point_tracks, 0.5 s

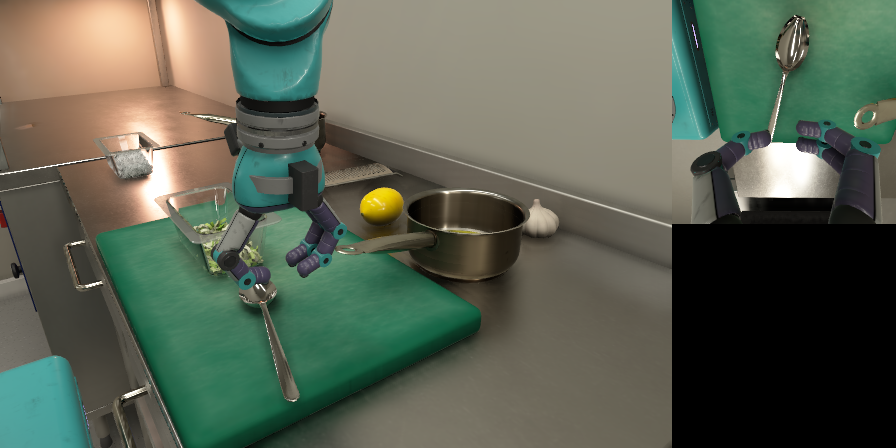R -47 46 424, -4 87 49, 81 -26 53, 22, tips 0 -19 108, 10 17 108, -10 17 108. Camera 1208, -3 -91 -40
0: (277.7, 144.9, 0.365)
1: (259.0, 283.9, 0.413)
2: (300.9, 268.6, 0.435)
3: (0.000, -0.019, 0.108)
4: (0.010, 0.017, 0.108)
5: (-0.010, 0.017, 0.108)

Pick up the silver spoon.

0: (264.4, 182.4, 0.358)
1: (248.5, 313.2, 0.414)
2: (298.0, 302.7, 0.426)
4: (0.010, 0.018, 0.109)
5: (-0.010, 0.018, 0.109)
